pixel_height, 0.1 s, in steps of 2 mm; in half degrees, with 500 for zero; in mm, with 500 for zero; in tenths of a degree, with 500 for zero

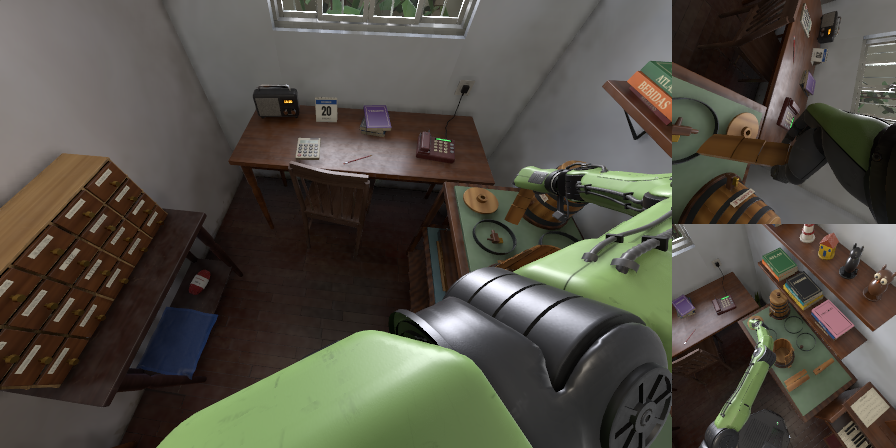R 622 562 503, 64 67 38, -66 23 71, 20, tips 15 23 124, 15 71 125, 6 45 63, -10 43 56. Base. Camera 1629, 0 84 54, 100 0 0

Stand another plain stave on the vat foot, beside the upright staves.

R528186534501503500485t501517496i502483496m500500500r500500500 B500500500
